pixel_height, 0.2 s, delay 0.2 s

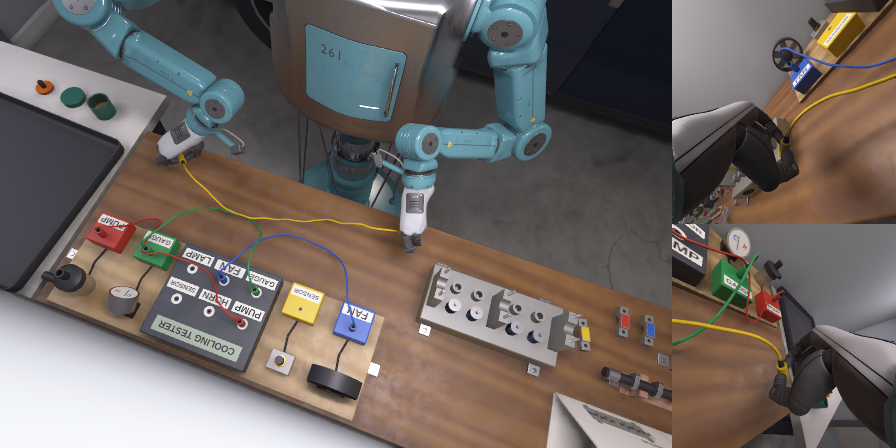R -321 835 516, -21 96 19, -89 -11 -44, 4, tips 18 33 106, 18 59 108, 7 45 63. L 201 846 333, 24 96 -16, 14 13 98, 4, tips 18 -33 106, 18 -59 107, 7 -45 63. Base. Camera 927, 4 92 40, 100 -4 0

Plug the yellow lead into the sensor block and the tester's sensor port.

R172181133467509489496t500505497i501493497m500500500 L388250117500489535496t500499499i501504498m500500500 B500500500
